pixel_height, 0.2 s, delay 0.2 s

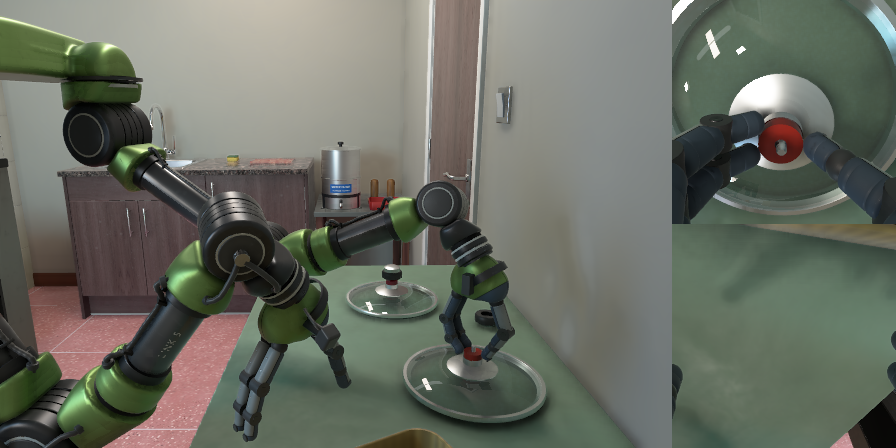R -52 354 541, 0 100 0, -77 0 -64, 126, tips 0 -75 145, 12 74 146, -12 74 146. L 220 380 720, 0 100 0, 72 0 -70, 25, tips 0 21 145, 12 -21 146, -12 -22 146. Base. Camera 447, 0 23 97, 100 1 0

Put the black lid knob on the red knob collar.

Ri500500500m500500500 L480321077500491500533t500517500i500483500m500485500 B500500500
